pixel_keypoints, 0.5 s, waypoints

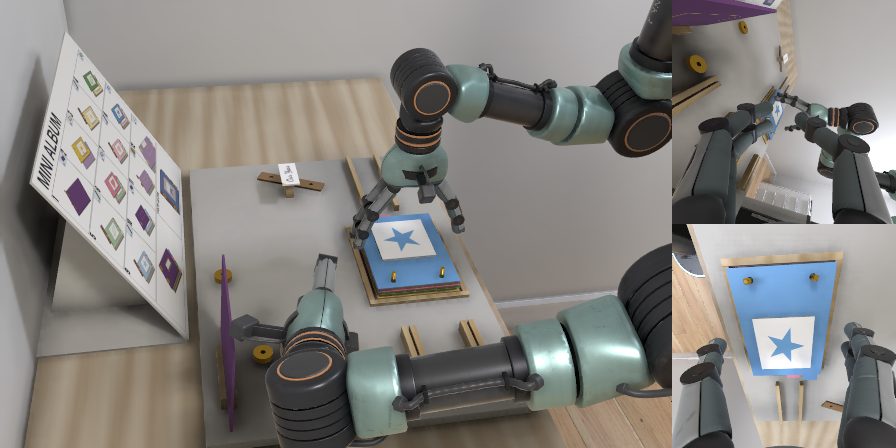R 103 8 1146, -2 77 63, -98 10 -16, 126, tips 0 -75 146, 12 74 147, -12 74 147. L -20 74 896, 0 -32 95, 21 -93 -31, 24, tips 0 21 145, 12 -20 147, -12 -20 147. Base. Camera 1554, 3 -81 -59

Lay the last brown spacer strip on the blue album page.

R575397501615492501520509500t500503500i500497500m500496500 L478671498484570498475628499t500500500i500500500m500500500 B500500500
